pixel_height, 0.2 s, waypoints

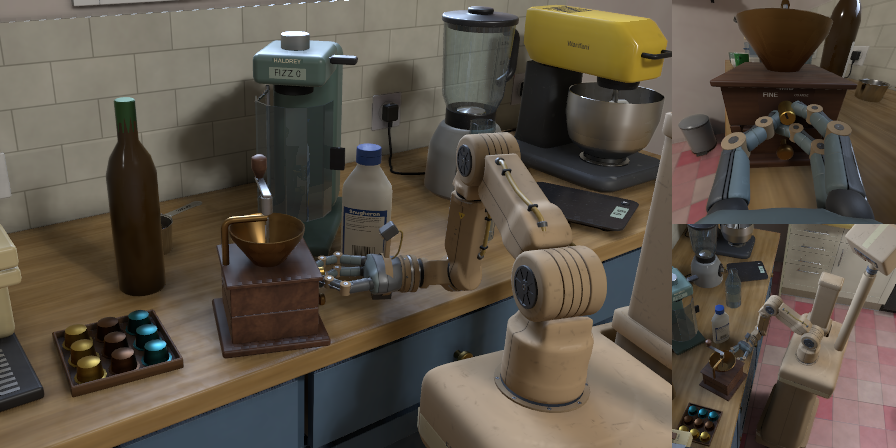R -13 533 1001, -98 -4 -18, -17 -9 98, 0, tips 0 -8 121, 10 14 123, -10 -5 117. Camera 611, 1 41 91, 100 -2 0

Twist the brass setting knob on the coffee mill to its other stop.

R319275079472500494500t500530478i500470483m500489492
